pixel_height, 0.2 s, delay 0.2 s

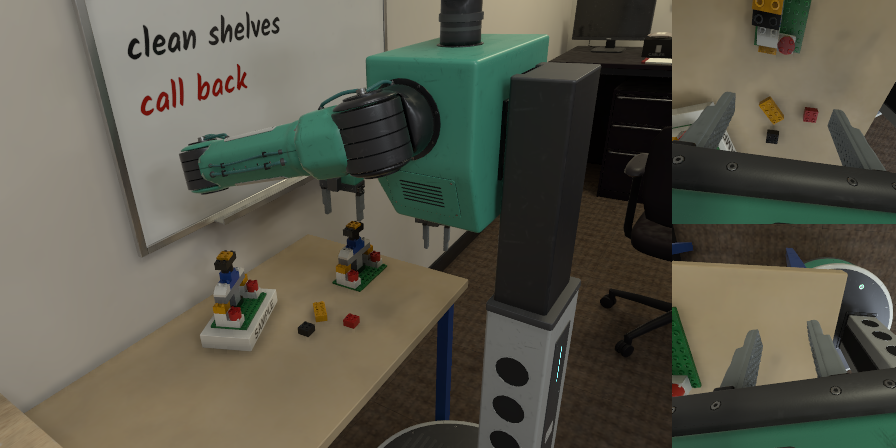R 239 709 1307, 0 100 -2, 92 -1 -39, 44. L -16 569 1259, 0 100 1, 83 0 -55, 90. Base. Camera 817, -3 43 90, 100 6 0

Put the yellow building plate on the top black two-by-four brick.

done
